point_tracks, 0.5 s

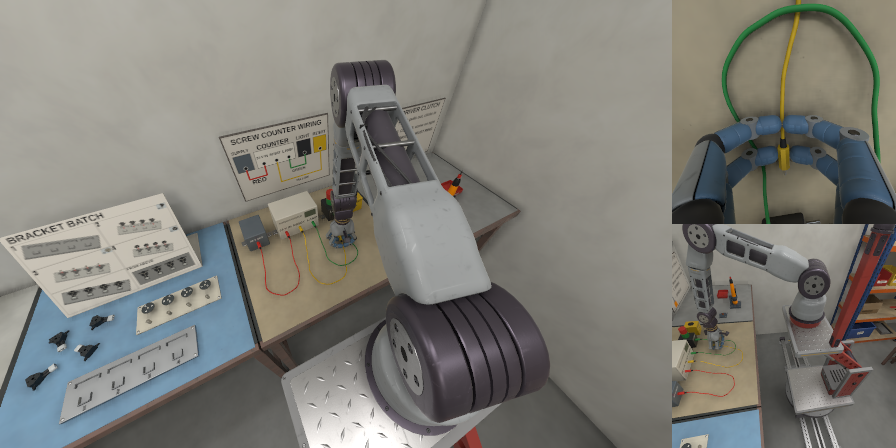R 23 83 957, 0 66 75, -97 19 -17, 0, tips 19 -10 131, 18 7 131, -18 13 131, -18 -14 131. Base. Head -27 49. Camera 772, 0 -66 -75
0: (341.1, 223.9, 0.867)
1: (342.7, 241.9, 0.959)
2: (338.1, 242.8, 0.955)
3: (0.019, -0.010, 0.131)
4: (0.018, 0.007, 0.131)
5: (-0.018, 0.013, 0.131)
6: (-0.018, -0.014, 0.131)
base: (0.000, 0.000, 0.000)
head: (-0.469, 0.852)

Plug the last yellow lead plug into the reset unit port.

0: (341.1, 224.2, 0.868)
1: (342.7, 242.1, 0.960)
2: (338.2, 243.1, 0.956)
3: (0.019, 0.008, 0.118)
4: (0.018, -0.019, 0.111)
5: (-0.018, -0.011, 0.113)
6: (-0.018, 0.010, 0.113)
